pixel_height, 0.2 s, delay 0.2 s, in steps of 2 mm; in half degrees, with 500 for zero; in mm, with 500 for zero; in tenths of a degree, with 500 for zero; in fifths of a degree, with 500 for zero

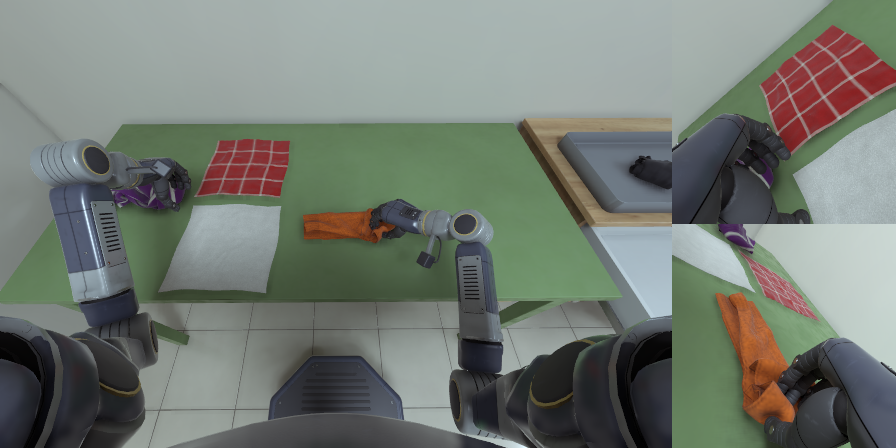R 119 589 376, -27 94 21, -74 -34 58, 19, tips 15 30 124, 21 64 125, 4 62 126, -13 62 122, -28 63 109. L -374 480 404, 0 100 0, 0 0 -100, 52, tips 15 -14 124, 21 -80 125, 4 -80 125, -13 -81 122, -27 -83 109. Base. Head 0 56. Camera 1411, 0 83 56, 100 0 0

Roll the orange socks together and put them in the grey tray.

R378229410500500500481t500506500i500493500m500492500r500491500l501490500 L179195466500500500501t500500500i500499499m500500499r500500500l500500500
